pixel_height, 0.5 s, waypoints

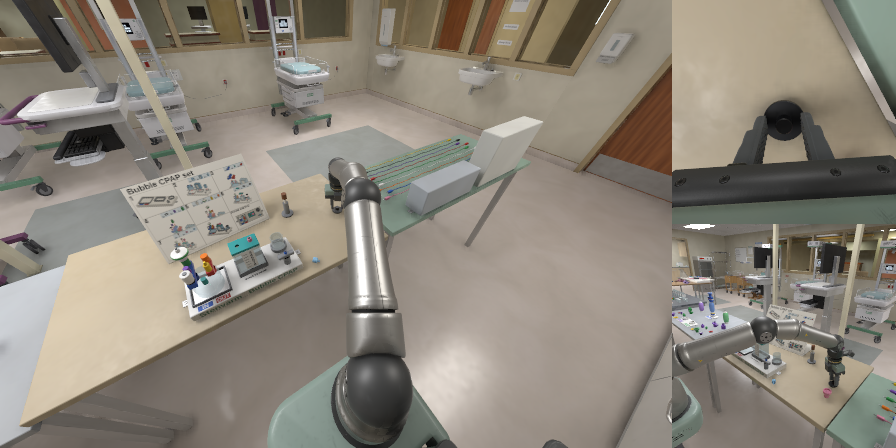R 6 674 821, -1 99 14, 100 0 4, 36. Base. Camera 706, 0 69 72, 100 0 0

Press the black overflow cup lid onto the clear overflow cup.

R336206025500499500464 B500500500
